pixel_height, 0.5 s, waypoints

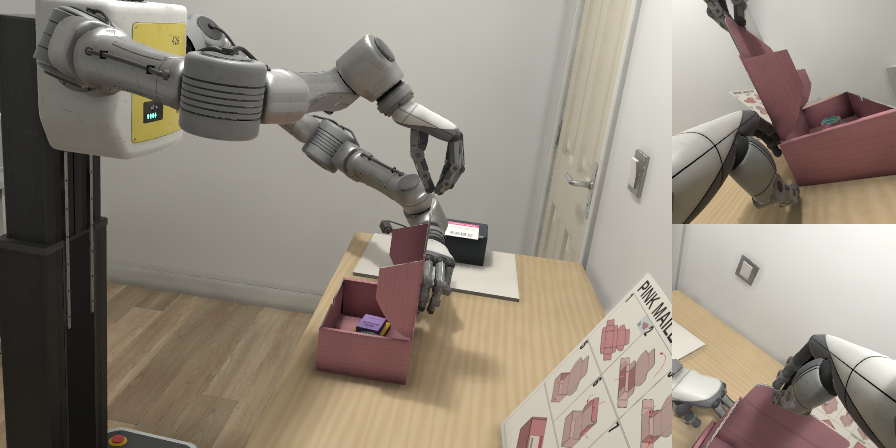R 195 271 1148, 13 99 -3, 98 -14 -17, 1, tips 17 40 135, 25 57 136, 7 57 136, -12 55 132. L 205 518 1199, -14 84 -53, -20 50 84, 50, tips 13 -18 134, 25 -83 136, 7 -84 135, -11 -44 71. Base. Camera 559, 3 30 95, 100 -9 0

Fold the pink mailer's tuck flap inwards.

R428183287499500494499t502519493i499494497m499494498r501495499 L420305041500500500501t500500500i500500500m500500500r500500500 B500500500
